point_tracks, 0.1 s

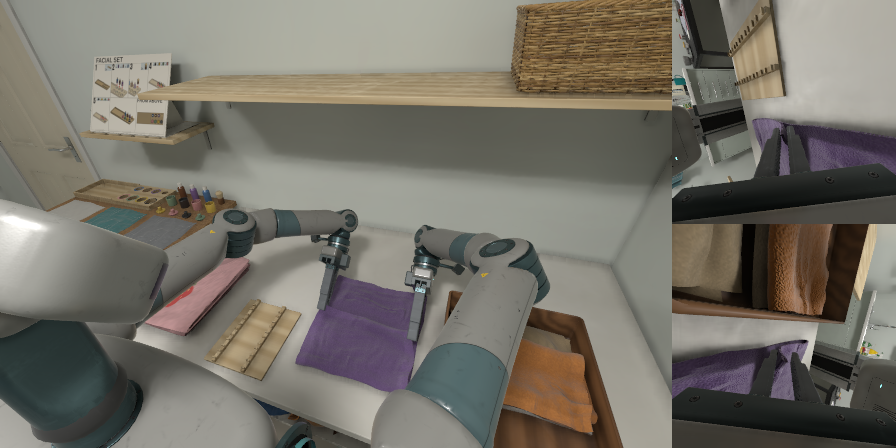R 196 284 806, -25 93 -27, -28 -33 -90, 25. L -37 237 916, -24 95 -22, 29 29 91, 12. Base. Camera 1533, -7 -84 -54
0: (420.4, 288.1, 0.838)
1: (412.5, 334.7, 0.826)
2: (411.3, 334.3, 0.786)
10: (332.0, 264.4, 0.943)
11: (324.0, 305.1, 0.931)
12: (320.3, 304.5, 0.901)
base: (0.000, 0.000, 0.000)

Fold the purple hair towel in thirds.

0: (420.3, 287.1, 0.840)
1: (412.5, 333.6, 0.833)
2: (411.1, 333.1, 0.783)
10: (331.9, 265.0, 0.942)
11: (324.8, 305.5, 0.938)
12: (320.1, 305.3, 0.901)
